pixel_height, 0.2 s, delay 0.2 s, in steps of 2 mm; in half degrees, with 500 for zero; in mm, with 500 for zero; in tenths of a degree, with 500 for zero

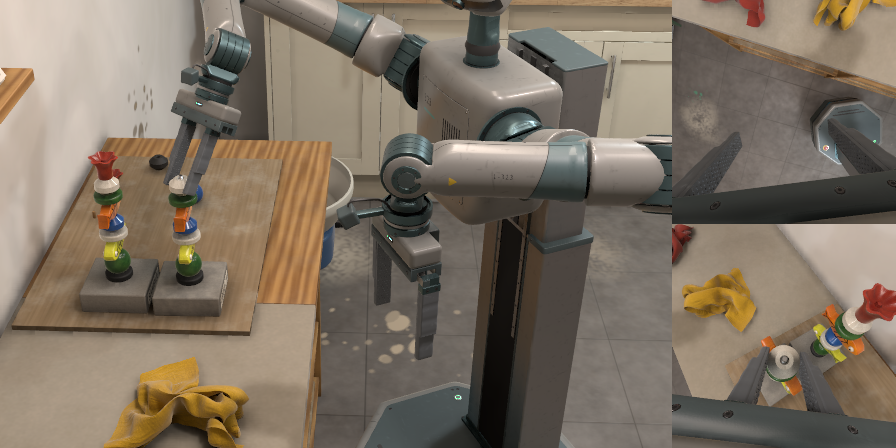R -289 886 1579, -35 85 -40, -75 0 66, 43. L 96 870 1138, 0 100 0, -38 0 92, 128. Base. Camera 2018, 0 52 85, 100 0 0

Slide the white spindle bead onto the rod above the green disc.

R180185564500500500523 L401321574500500500500 B500500500
